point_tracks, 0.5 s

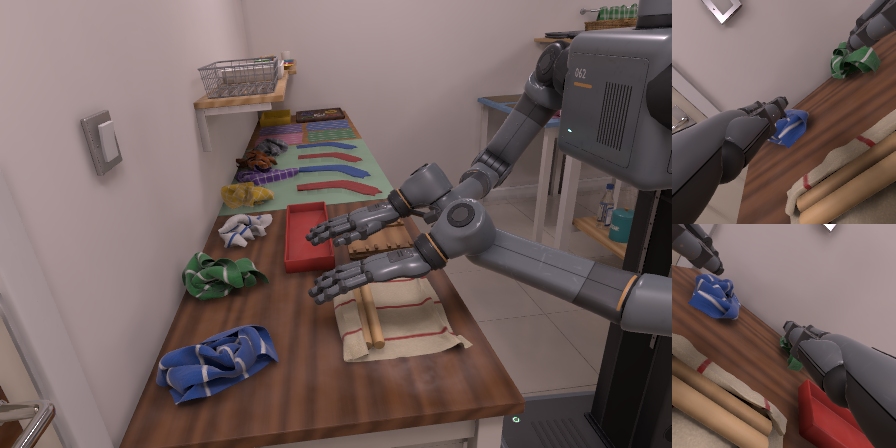R 41 71 944, -27 89 37, -96 -22 -17, 28, tips 57 103 74, 33 143 96, 6 153 101, -22 144 97. L 58 147 765, -27 89 36, 96 21 17, 29, tips 61 -101 75, 33 -143 96, 6 -152 103, -22 -143 98. Base. Camera 1325, -8 -91 -41
0: (370.8, 205.9, 0.899)
1: (364.8, 258.3, 0.948)
2: (343.5, 253.8, 0.940)
3: (0.057, 0.103, 0.074)
4: (0.033, 0.143, 0.096)
5: (0.006, 0.153, 0.101)
6: (-0.022, 0.144, 0.097)
10: (389.1, 246.9, 0.722)
11: (381.1, 309.2, 0.769)
12: (354.4, 304.1, 0.761)
13: (0.061, -0.101, 0.075)
14: (0.033, -0.143, 0.096)
15: (0.006, -0.152, 0.103)
16: (-0.022, -0.143, 0.098)
base: (0.000, 0.000, 0.000)

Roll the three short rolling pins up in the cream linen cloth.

0: (370.9, 222.5, 0.912)
1: (362.5, 273.3, 0.960)
2: (341.9, 268.2, 0.950)
3: (0.058, 0.103, 0.074)
4: (0.034, 0.143, 0.097)
6: (-0.022, 0.144, 0.098)
10: (387.6, 265.4, 0.738)
11: (377.0, 325.1, 0.785)
12: (351.8, 319.6, 0.776)
13: (0.059, -0.103, 0.074)
14: (0.033, -0.142, 0.096)
15: (0.006, -0.153, 0.102)
16: (-0.022, -0.145, 0.097)
